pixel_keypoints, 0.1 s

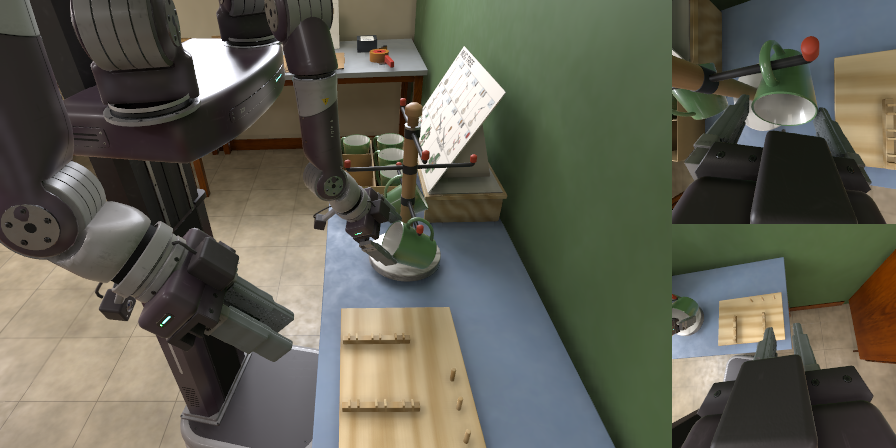R -60 108 426, 73 54 42, 4 58 -82, 26. L 116 31 895, 61 50 62, -17 84 -51, 94. Base. Camera 686, -4 -81 -58

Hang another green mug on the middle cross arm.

R333571500 L514463477544545480549475481 B500500500
